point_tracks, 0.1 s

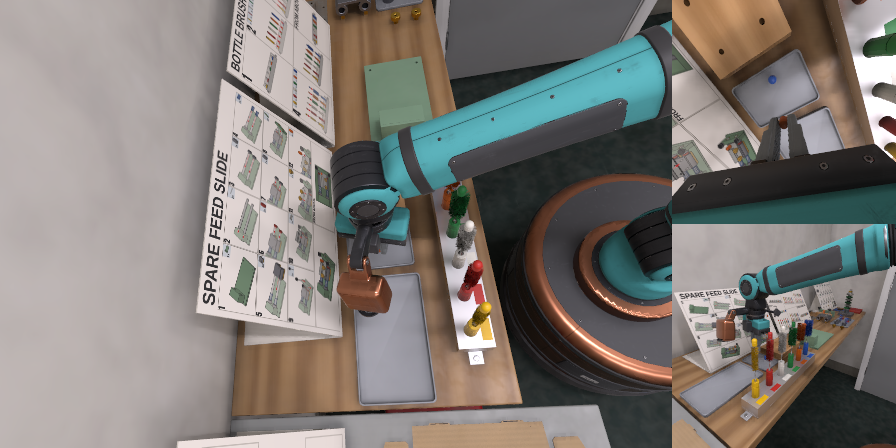R 76 40 705, 18 43 88, 96 13 -26, 12. Camera 731, -18 -43 -89
0: (370.4, 215.4, 0.599)
1: (368.3, 243.8, 0.709)
2: (385.5, 246.3, 0.701)

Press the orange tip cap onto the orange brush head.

0: (386.5, 187.9, 0.563)
1: (385.1, 222.7, 0.672)
2: (396.6, 224.2, 0.667)
